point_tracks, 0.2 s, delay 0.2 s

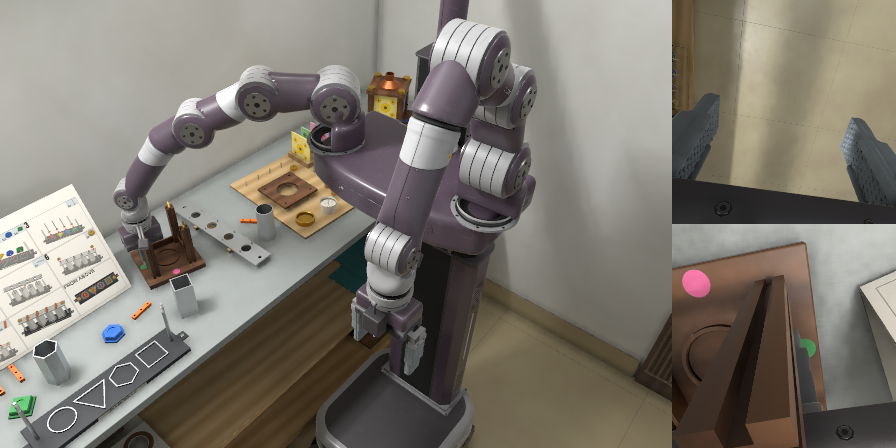R -496 99 1537, 0 77 64, -83 36 -43, 3. L 82 203 956, 1 76 65, 75 42 -51, 94. Base. Camera 1108, -1 -76 -65
0: (137.9, 225.6, 1.461)
1: (152.1, 258.5, 1.542)
2: (143.8, 261.8, 1.533)
10: (388.3, 296.9, 0.878)
11: (413.1, 365.1, 0.927)
12: (358.2, 328.4, 0.985)
base: (0.000, 0.000, 0.000)

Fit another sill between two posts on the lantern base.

0: (138.2, 225.6, 1.461)
1: (154.7, 257.6, 1.546)
2: (141.7, 262.8, 1.530)
10: (388.1, 296.9, 0.878)
11: (413.0, 365.1, 0.927)
12: (358.1, 328.4, 0.985)
